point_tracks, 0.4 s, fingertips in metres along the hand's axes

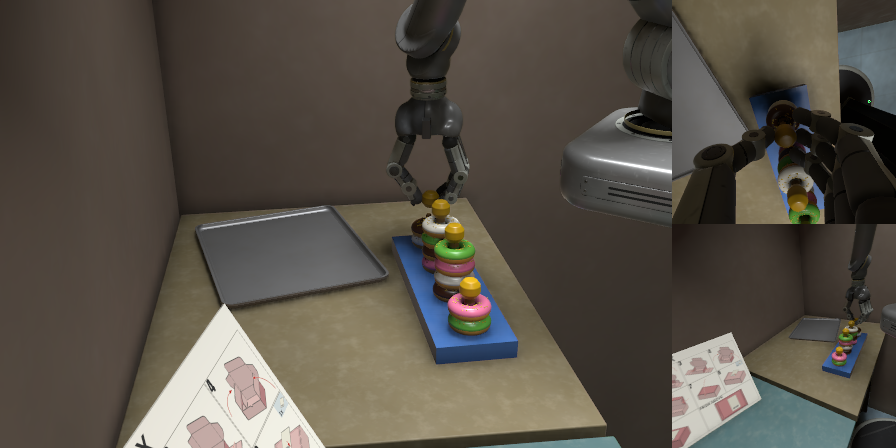R 164 -54 1345, 6 91 40, 98 2 -18, 25, tips 0 -24 175, 30 20 178, 0 25 178, -30 19 177. Camera 629, -3 -91 -40
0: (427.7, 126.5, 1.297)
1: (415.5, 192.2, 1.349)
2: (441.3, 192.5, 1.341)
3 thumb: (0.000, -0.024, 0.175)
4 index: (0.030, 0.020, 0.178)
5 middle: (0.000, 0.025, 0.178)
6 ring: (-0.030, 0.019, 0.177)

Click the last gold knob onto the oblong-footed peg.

0: (426.0, 131.9, 1.300)
1: (418.0, 197.3, 1.351)
2: (435.4, 197.5, 1.346)
3 thumb: (0.000, -0.019, 0.173)
5 middle: (0.000, 0.018, 0.176)
